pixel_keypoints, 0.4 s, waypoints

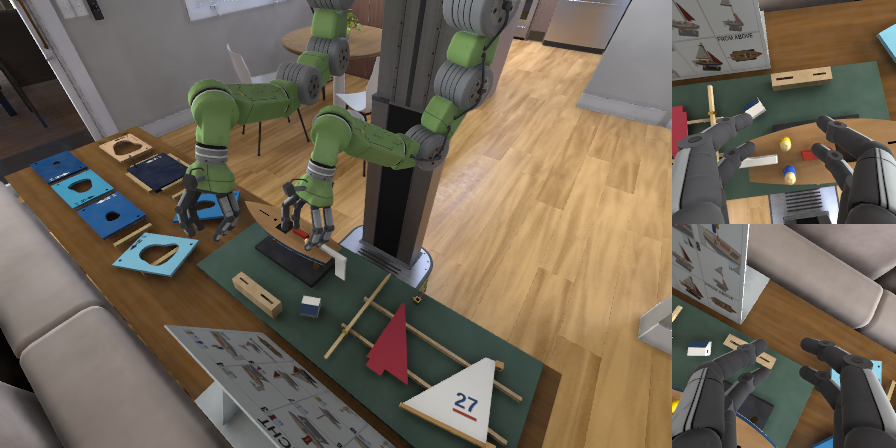R -273 13 678, -18 92 34, -98 -20 1, 37, tips 18 -26 147, 18 27 147, -18 26 146, -18 -26 146. L -80 24 751, -29 86 42, -68 -49 54, 71, tips 18 43 146, 18 -43 147, -18 -42 147, -18 42 147. Base. Camera 1452, -1 -72 -70

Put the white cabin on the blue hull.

R375426499386512499358504499i500500500m500500501r500500500 L472510474452569466485584501t500500500i500502500m500500500r500500500 B500500500
